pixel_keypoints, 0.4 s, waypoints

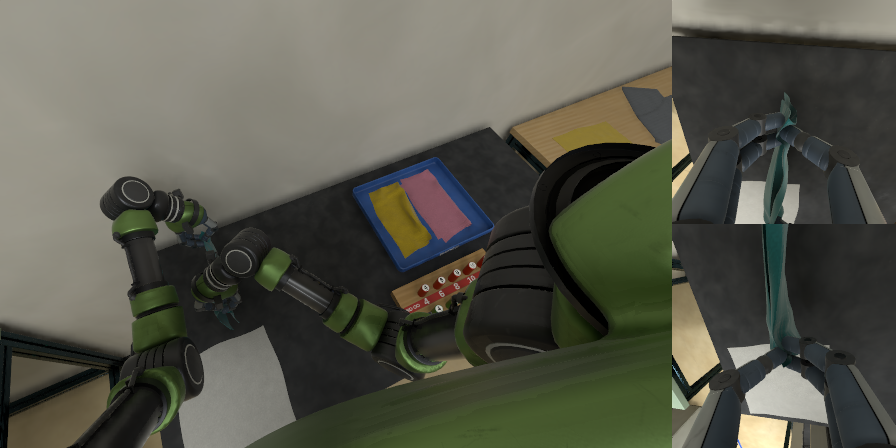R -274 195 739, -19 56 80, 90 -23 38, 0, tips 0 -5 143, 12 6 145, -12 6 145. L -354 40 829, -1 50 87, 92 -34 21, 0, tips 0 4 141, 12 -8 144, -12 -6 144. Base. Camera 861, 0 -50 -86

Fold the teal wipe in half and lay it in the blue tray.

R400572486403605493412601492t500524485i500480489m500480489 L371469492390504493383508493t500482489i500517492m500515492 B500500500
